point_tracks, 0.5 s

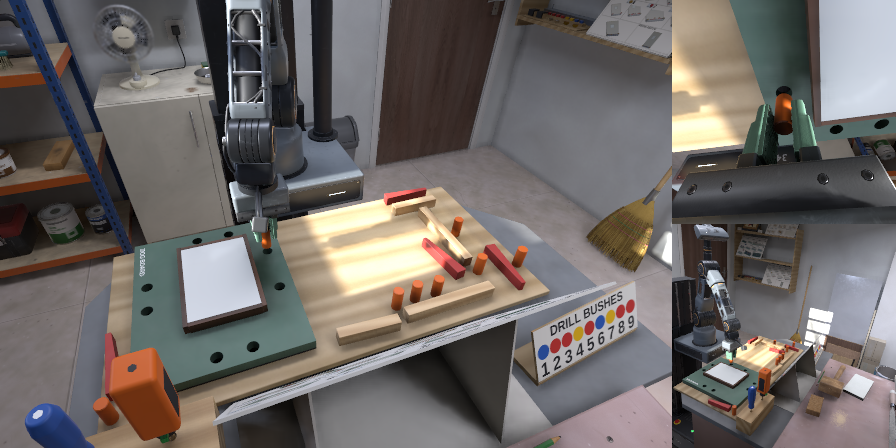R -137 11 744, -1 77 63, -94 21 -28, 18. Base. Camera 1420, 1 -78 -63
0: (256.2, 175.8, 0.668)
1: (273.3, 226.7, 0.749)
2: (253.9, 231.0, 0.739)
base: (0.000, 0.000, 0.000)

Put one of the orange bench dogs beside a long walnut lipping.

0: (257.1, 181.6, 0.676)
1: (272.4, 231.8, 0.756)
2: (256.2, 235.4, 0.748)
